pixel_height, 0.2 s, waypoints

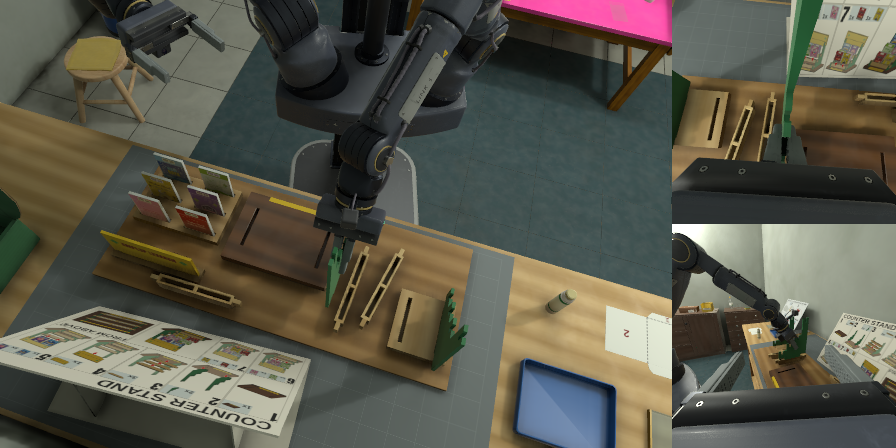R -222 564 622, 76 7 -65, -64 -10 -76, 110. L 39 753 327, -16 85 -50, -95 1 30, 6. Base. Camera 874, 4 88 48, 100 -5 0

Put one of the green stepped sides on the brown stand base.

R191057311500500500500 L313250117500500500495 B500500500
